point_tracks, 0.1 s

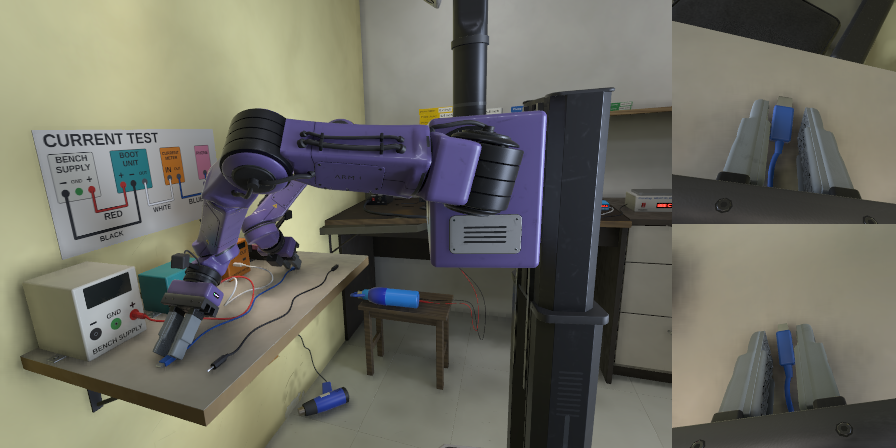R -124 114 1084, 31 50 81, 93 1 -36, 21. L -292 220 661, -22 82 -52, -93 -2 37, 25. Base. Camera 360, -7 -97 -22
0: (273.6, 243.4, 0.987)
1: (285.5, 262.3, 1.092)
2: (298.2, 263.0, 1.077)
10: (197.0, 286.4, 0.724)
11: (158.9, 346.9, 0.670)
12: (178.6, 350.5, 0.653)
base: (0.000, 0.000, 0.000)

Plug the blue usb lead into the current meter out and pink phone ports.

0: (273.5, 243.5, 0.987)
1: (288.6, 262.5, 1.088)
2: (294.9, 262.9, 1.081)
10: (197.1, 286.2, 0.723)
11: (164.6, 348.0, 0.665)
12: (173.4, 349.6, 0.657)
